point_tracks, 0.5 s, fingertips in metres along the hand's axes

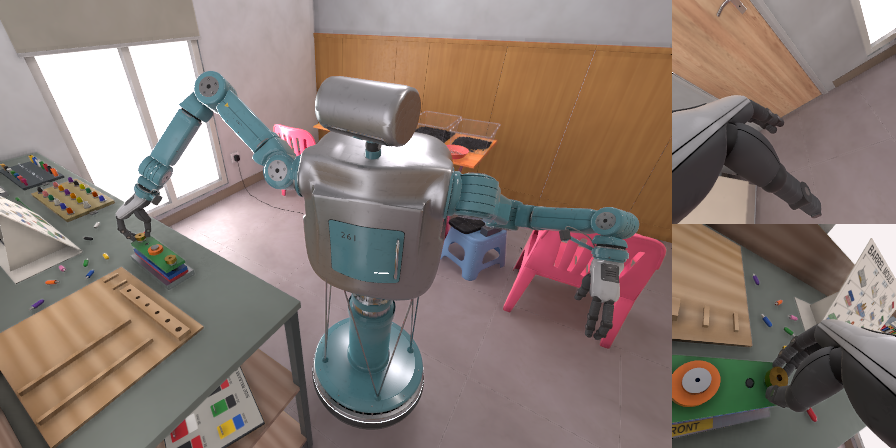R -607 33 1027, 3 83 56, -97 16 -19, 22, tips 14 28 124, 23 65 126, 6 65 125. L 594 213 791, 2 83 56, 31 -53 79, 96, tips 15 12 123, 21 -106 124, 4 -106 125. Base. Camera 676, -1 -83 -56
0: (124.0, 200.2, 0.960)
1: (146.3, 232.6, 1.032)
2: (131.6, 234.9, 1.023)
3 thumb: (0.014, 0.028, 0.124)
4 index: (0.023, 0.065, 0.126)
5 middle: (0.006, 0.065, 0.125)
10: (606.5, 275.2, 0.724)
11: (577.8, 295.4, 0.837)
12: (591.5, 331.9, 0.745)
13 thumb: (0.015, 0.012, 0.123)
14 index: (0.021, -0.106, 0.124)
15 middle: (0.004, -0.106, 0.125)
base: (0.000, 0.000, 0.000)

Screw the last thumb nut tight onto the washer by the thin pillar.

0: (123.5, 200.5, 0.959)
1: (141.7, 234.8, 1.023)
2: (134.8, 233.3, 1.030)
3 thumb: (0.018, 0.049, 0.117)
4 index: (0.022, 0.053, 0.122)
5 middle: (0.006, 0.056, 0.121)
10: (606.7, 275.1, 0.724)
11: (578.0, 295.3, 0.837)
12: (591.7, 331.7, 0.745)
